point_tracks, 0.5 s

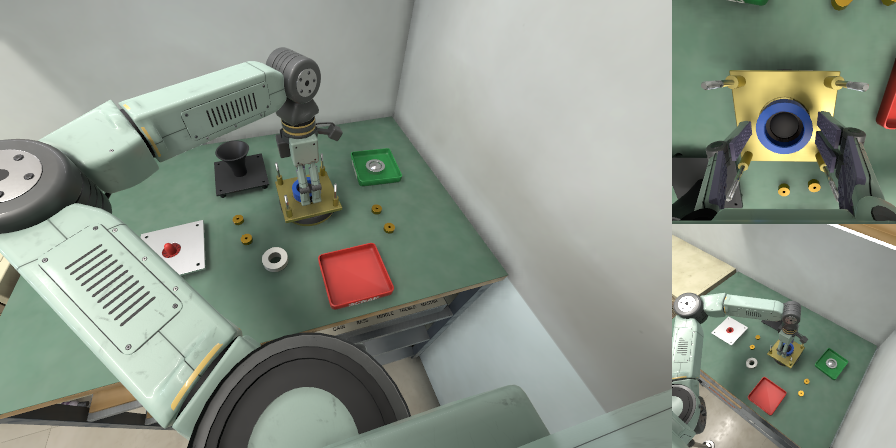R -71 -92 638, 0 61 79, 31 75 -58, 80. Base. Head -15 52. Camera 520, 0 -62 -79
0: (299.9, 140.4, 0.543)
1: (300.1, 170.3, 0.667)
2: (310.5, 198.9, 0.609)
base: (0.000, 0.000, 0.000)
head: (-0.266, 0.905)

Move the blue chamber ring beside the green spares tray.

0: (300.0, 141.7, 0.545)
1: (301.3, 174.0, 0.663)
2: (309.3, 196.4, 0.617)
